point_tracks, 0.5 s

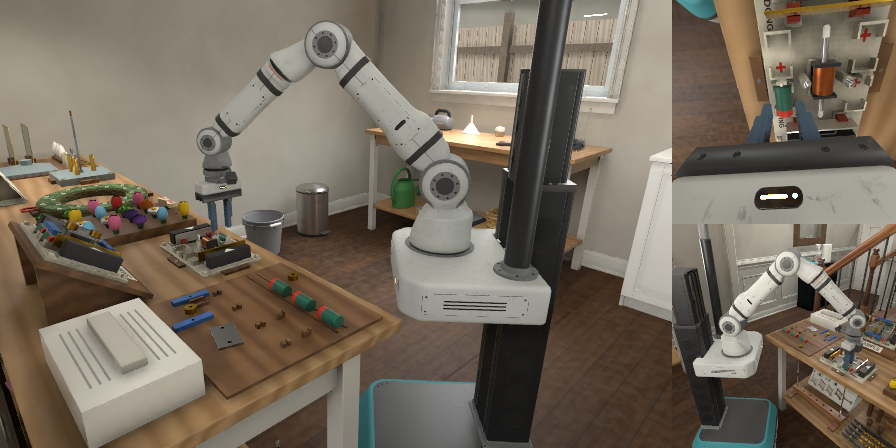R -309 0 1215, -1 94 33, -74 22 -64, 30. Base. Camera 459, 0 -94 -33
0: (216.7, 179.4, 1.175)
1: (228.5, 220.9, 1.231)
2: (211.7, 225.0, 1.199)
base: (0.000, 0.000, 0.000)

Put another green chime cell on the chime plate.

0: (231.9, 177.1, 1.079)
1: (244.6, 222.2, 1.135)
2: (226.0, 226.9, 1.102)
